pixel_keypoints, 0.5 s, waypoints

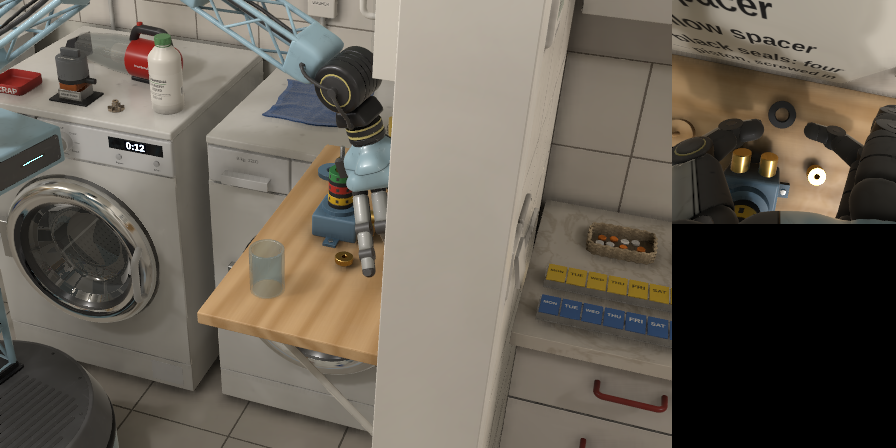R 106 14 1467, 31 85 43, -19 50 -85, 50, tips 0 -37 159, 30 122 159, 0 36 162, -30 125 157. Base. Camera 1799, 2 -85 -53

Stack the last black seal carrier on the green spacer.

R547436509570512510566546507t500500500i500504496m500500500r500500501 B500500500
